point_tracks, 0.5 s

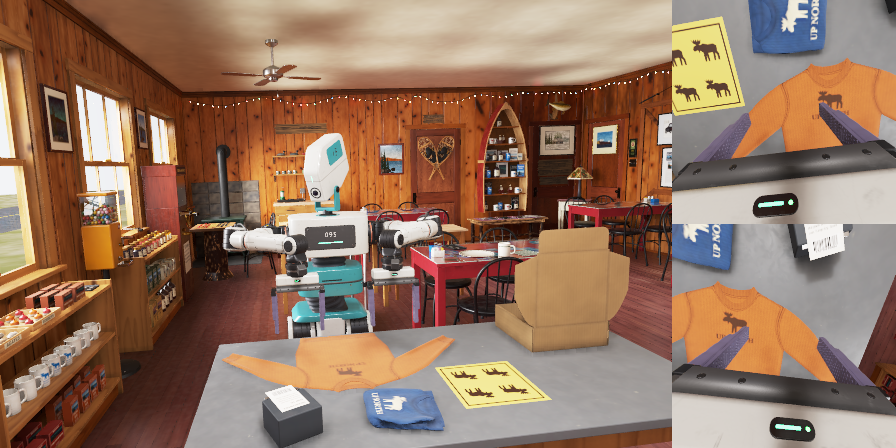R -112 321 1365, 4 100 8, -99 5 -12, 128. L 186 305 1402, 4 100 8, -99 5 -12, 128. Base. Camera 672, -4 -99 -13
0: (296.8, 288.4, 1.356)
1: (322.6, 324.5, 1.374)
2: (274.8, 328.4, 1.357)
10: (392.1, 281.8, 1.392)
11: (370.6, 320.8, 1.393)
12: (415.9, 317.1, 1.411)
base: (0.000, 0.000, 0.000)

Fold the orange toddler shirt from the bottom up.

0: (299.8, 298.9, 1.349)
1: (319.1, 335.8, 1.364)
2: (284.1, 338.0, 1.357)
10: (392.2, 292.2, 1.384)
11: (376.8, 331.0, 1.387)
12: (409.6, 327.6, 1.405)
